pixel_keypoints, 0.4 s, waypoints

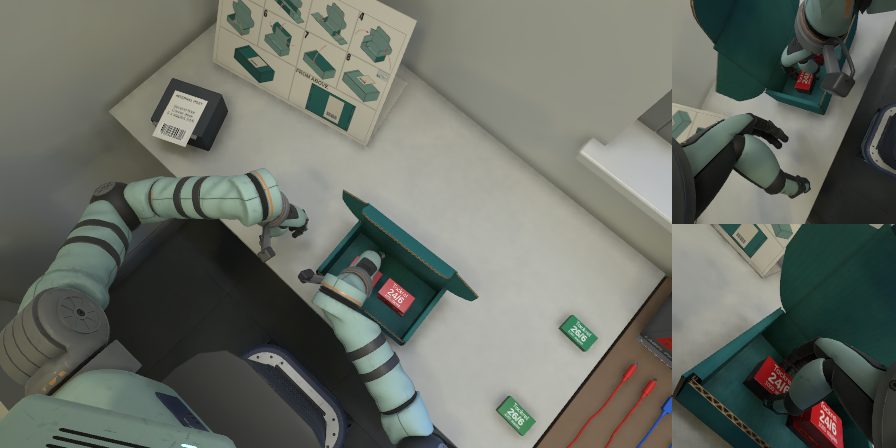R 57 95 1042, 0 29 96, 63 -74 23, 33, tips 11 16 104, 17 61 106, 3 62 105. L -105 23 965, -38 44 81, -81 26 -53, 54, tips 13 -6 105, 18 -73 106, 3 -73 105. Base. Camera 1058, 1 -29 -96

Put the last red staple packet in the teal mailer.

R530548499518586499536552500t500497500i500503500m500503500 L464472500425526498461508501t500500500i500500500m500500500 B500500500
